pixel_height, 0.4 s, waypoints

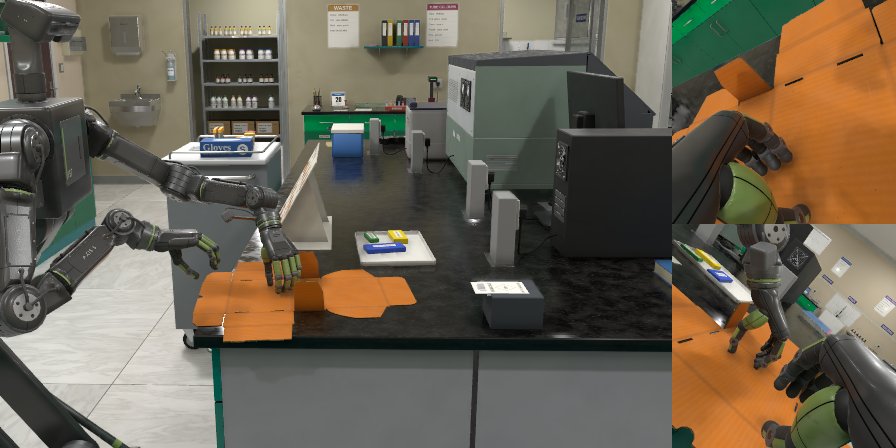R -314 508 1583, 44 88 17, 82 -48 32, 31, tips 15 24 124, 21 70 125, 4 70 125, -12 71 122, -27 72 109. L -156 582 1676, 0 100 0, -48 0 88, 43, tips 16 -17 125, 21 -75 125, 4 -75 125, -12 -76 122, -27 -78 109. Base. Camera 600, 0 25 97, 100 1 0

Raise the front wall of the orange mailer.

R187290037507490486499t500500500i500500500m500500500r500501500l500500500 L274288005499500501498t500498499i500499500m500500500r500500500l500500500 B500500500
